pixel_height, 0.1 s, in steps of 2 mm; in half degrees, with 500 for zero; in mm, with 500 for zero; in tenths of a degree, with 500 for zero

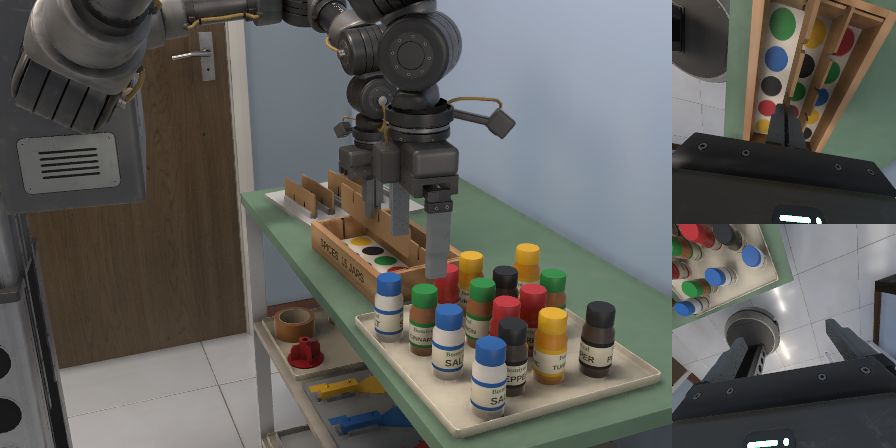R 81 323 761, 0 100 0, 23 0 -97, 110. L 56 476 1283, 0 100 0, 91 0 41, 2. Base. Camera 1375, -1 36 93, 100 2 0

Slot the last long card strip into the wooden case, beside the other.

R416243526 L372211447500500500498 B500500500
